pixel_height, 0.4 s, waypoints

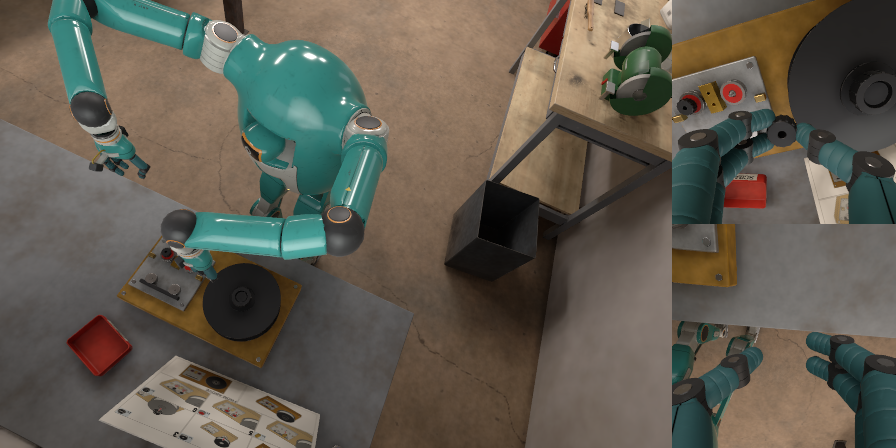R -425 895 554, 1 100 1, -96 0 27, 36, tips 0 -27 146, 12 26 147, -12 26 147. L -201 898 291, -1 100 -1, 75 0 -66, 15, tips 0 17 145, 12 -15 146, -12 -15 147. Base. Camera 1103, 13 89 43, 99 -14 0

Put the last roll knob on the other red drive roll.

R131170209500500500499t500501500i500501499m500500500 L202268206500500500486t500477488i500518492m500519492 B497456492
